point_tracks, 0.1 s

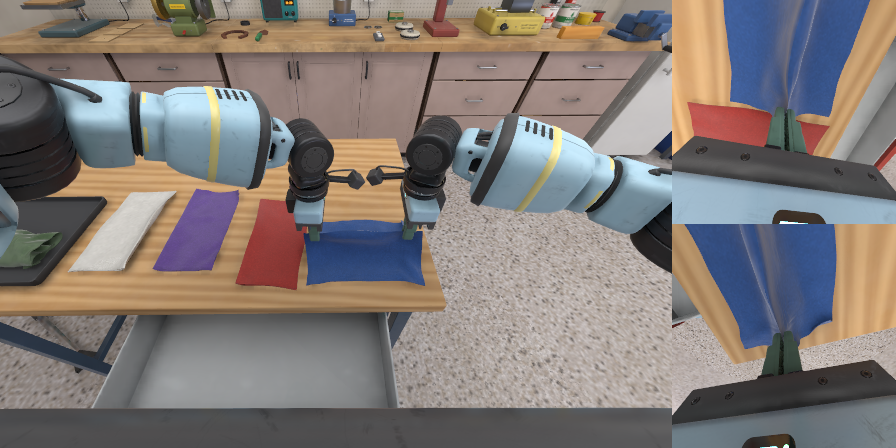R 154 17 556, 1 66 75, 4 -75 66, 3. L -46 21 558, 1 67 75, -4 75 -67, 2. Base. Head 0 49. Camera 1356, 0 -66 -75
0: (419.8, 188.3, 0.466)
1: (407.6, 235.2, 0.548)
2: (406.1, 227.0, 0.563)
10: (309.5, 190.4, 0.468)
11: (313.4, 236.8, 0.550)
12: (314.3, 228.8, 0.565)
base: (0.000, 0.000, 0.000)
head: (-0.001, 0.849)

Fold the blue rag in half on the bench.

0: (423.7, 177.6, 0.448)
1: (410.7, 228.3, 0.529)
2: (408.7, 219.0, 0.546)
10: (308.3, 180.1, 0.449)
11: (312.7, 229.4, 0.531)
12: (313.5, 222.1, 0.545)
